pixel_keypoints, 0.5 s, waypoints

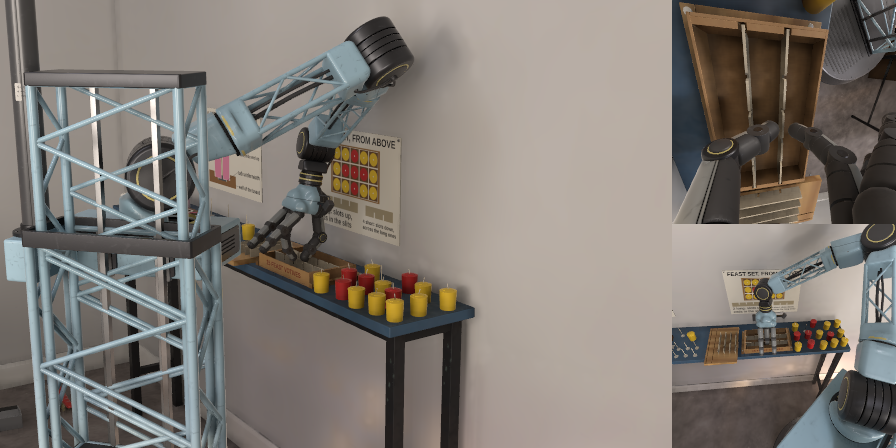R -94 74 2246, -16 98 10, -81 -7 -58, 11, tips 0 -19 176, 30 124 158, 0 16 178, -30 123 159. Camera 609, 0 -98 -22

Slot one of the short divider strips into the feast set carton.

R460459515458527514449526519t500502500i500501499m500499501r500502498
